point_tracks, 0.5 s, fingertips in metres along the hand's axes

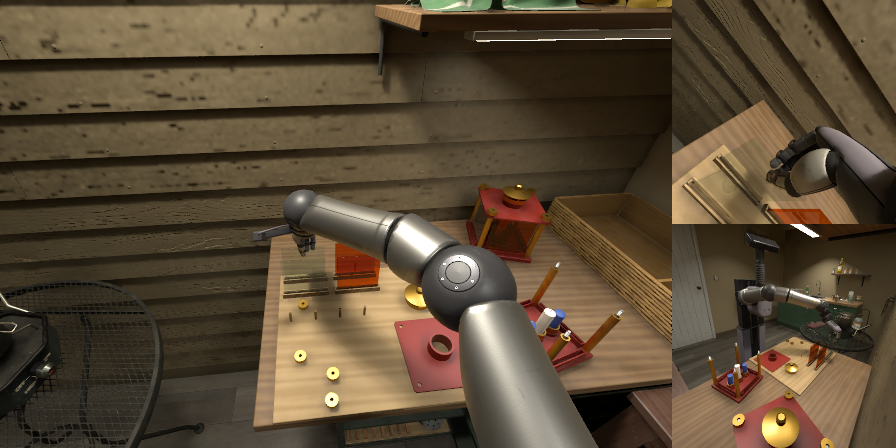R -77 58 702, 1 79 61, -11 -60 79, 1, tips 13 30 104, 18 44 105, 3 43 106, -11 43 103. Base. Camera 594, 0 -79 -61
0: (297.3, 205.1, 0.629)
1: (301.8, 251.1, 0.694)
2: (301.6, 245.1, 0.710)
3 thumb: (0.013, 0.030, 0.104)
4 index: (0.018, 0.044, 0.105)
5 middle: (0.003, 0.043, 0.106)
6 ring: (-0.011, 0.043, 0.103)
base: (0.000, 0.000, 0.000)

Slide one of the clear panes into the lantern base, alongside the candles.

0: (294.3, 169.3, 0.579)
1: (299.4, 222.3, 0.644)
2: (299.2, 216.8, 0.660)
3 thumb: (0.013, 0.036, 0.103)
4 index: (0.018, 0.042, 0.104)
5 middle: (0.003, 0.041, 0.105)
6 ring: (-0.010, 0.042, 0.102)
